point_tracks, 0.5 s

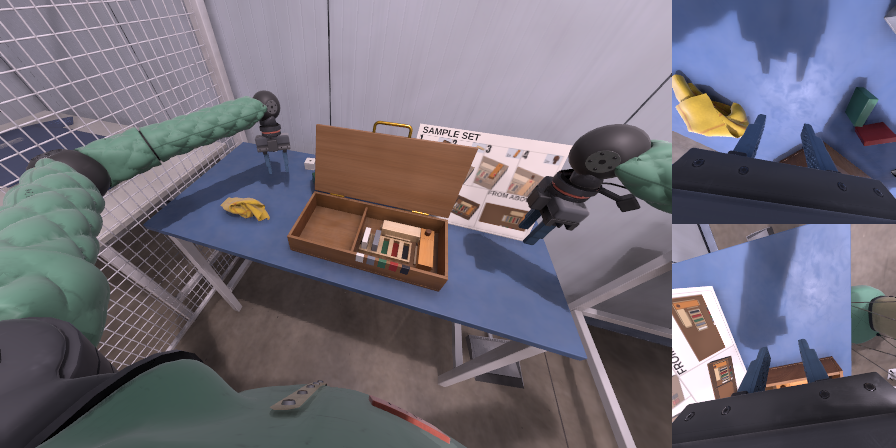R 458 19 533, 0 67 74, -31 71 -64, 40. L -213 -203 830, 5 83 56, 98 -14 13, 50. Base. Head 12 48. Camera 589, 0 -67 -74
0: (565.6, 191.8, 0.444)
1: (524.4, 222.0, 0.552)
2: (530.4, 240.4, 0.514)
10: (270.9, 134.3, 0.764)
11: (287.1, 167.3, 0.835)
12: (268.0, 169.4, 0.826)
base: (0.000, 0.000, 0.000)
head: (0.202, 0.830)

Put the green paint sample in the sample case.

0: (566.0, 192.0, 0.444)
1: (524.7, 222.1, 0.552)
2: (530.7, 240.5, 0.514)
10: (296.1, 128.4, 0.799)
11: (311.2, 160.0, 0.867)
12: (293.5, 163.7, 0.851)
